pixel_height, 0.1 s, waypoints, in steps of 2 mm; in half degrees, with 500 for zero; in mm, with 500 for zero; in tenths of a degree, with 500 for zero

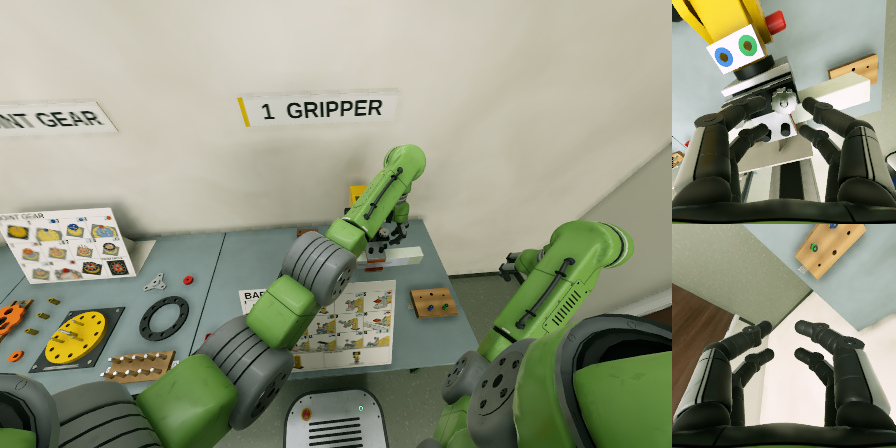R 488 549 286, 24 94 24, -71 0 71, 24, tips 19 -20 147, 18 20 147, -18 20 147, -18 -20 146. L 146 549 430, -3 100 -4, 95 1 -31, 39, tips 19 28 146, 18 -27 146, -18 -27 146, -18 27 146. Base. Camera 1614, 0 76 66, 100 0 0

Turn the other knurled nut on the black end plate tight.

R519277532500500500501t500500500i500501499m500499500r500501500 L383235531500489500501t500500500i500500500m500501500r500500500 B500500500
